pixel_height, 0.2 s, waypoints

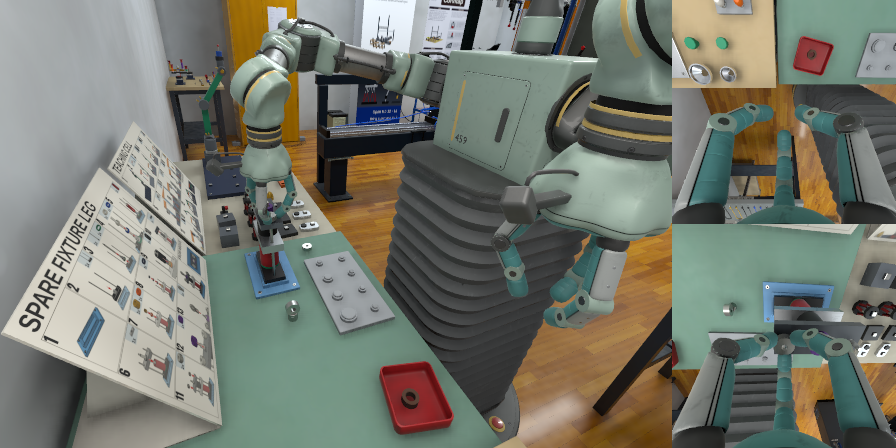R -122 319 567, -2 100 7, 8 -7 99, 18, tips 0 -17 145, 16 8 146, -15 9 146. L 217 214 236, 0 100 0, -79 0 61, 29, tips 0 23 146, 20 -11 146, -20 -11 146. Base. Camera 505, 2 51 86, 100 -4 0

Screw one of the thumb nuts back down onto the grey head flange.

R269212186499565506485t500511495i481493490m515488490 L546294290500500500499t500499500i500500500m500500500 B500500500
